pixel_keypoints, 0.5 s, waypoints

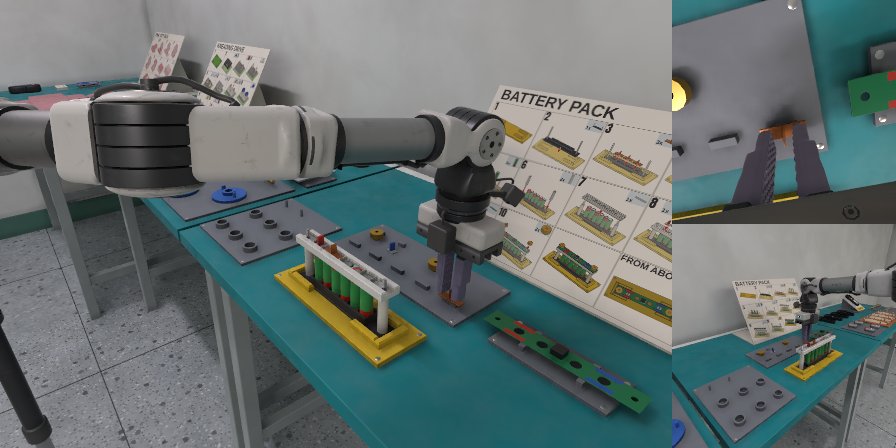R 168 92 657, 1 89 45, 59 36 -72, 16. Base. Camera 409, -1 -89 -45

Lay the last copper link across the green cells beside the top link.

R623477496608584488619594505
